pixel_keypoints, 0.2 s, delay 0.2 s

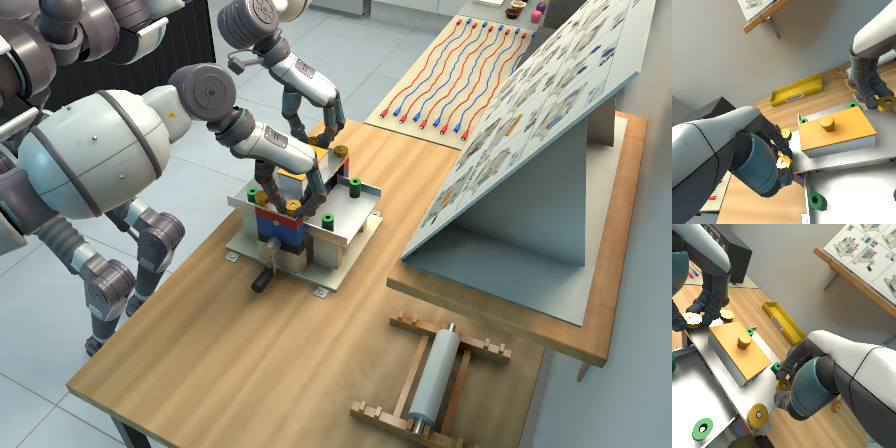R -80 -35 964, -1 74 67, 100 5 -4, 14, tips 23 44 152, 34 80 154, 8 77 153. L -48 -170 1109, -2 74 68, -99 -11 9, 14, tips 21 -42 152, 34 -78 154, 8 -76 153. Base. Camera 1607, 1 -73 -68

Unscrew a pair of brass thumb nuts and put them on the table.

R450383497444473491464462507t500499500i500501500m500501500 L474290497466375491484367507t500500500i501499500m500498500 B500500500
